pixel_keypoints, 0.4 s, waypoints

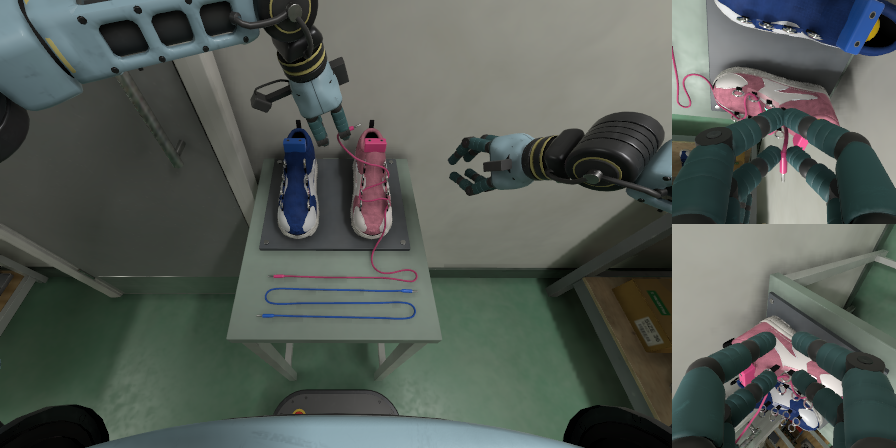R 238 -107 531, -35 -12 93, 16 97 18, 11, tips 19 -14 131, 19 14 131, -19 14 131, -19 -14 131. L -5 -158 494, 25 37 90, -25 -87 43, 0, tips 19 6 130, 19 -6 131, -19 -9 132, -19 9 132. Base. Head 0 55. Camera 1371, 0 -56 -83

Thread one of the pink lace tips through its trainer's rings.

R643389522584387506585417506t500500499i500500500m500500500r500500500 L467338648487390622488402627t500495498i500509496m500512495r500489495 B500500500
